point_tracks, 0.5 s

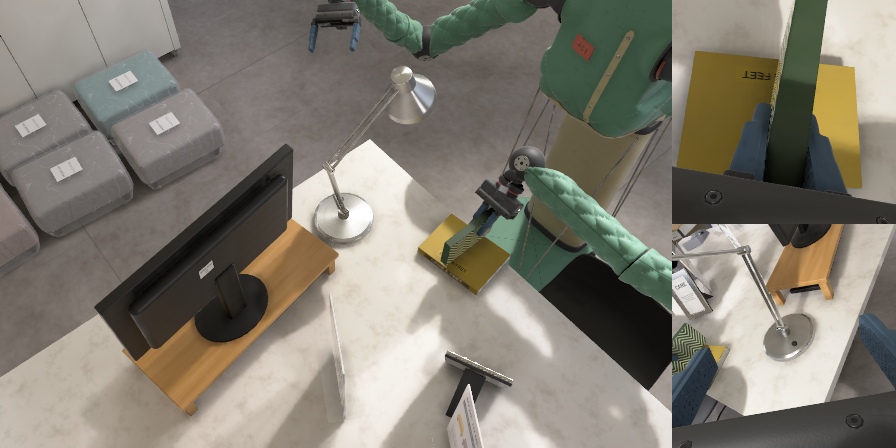R -11 -483 1705, -16 96 -21, -92 -8 38, 110. L 368 10 1634, -51 77 39, -63 -64 44, 21. Camera 1498, -2 -54 -84
0: (338.2, 6.3, 1.730)
1: (353.3, 44.8, 1.680)
2: (309.3, 46.3, 1.729)
10: (504.3, 190.7, 1.587)
11: (470.2, 221.7, 1.643)
12: (481.8, 231.9, 1.625)

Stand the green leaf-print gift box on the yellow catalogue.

0: (338.5, 6.2, 1.730)
1: (353.5, 44.7, 1.680)
2: (309.5, 46.1, 1.729)
10: (503.7, 194.1, 1.598)
11: (472.8, 227.2, 1.650)
12: (478.5, 232.4, 1.641)
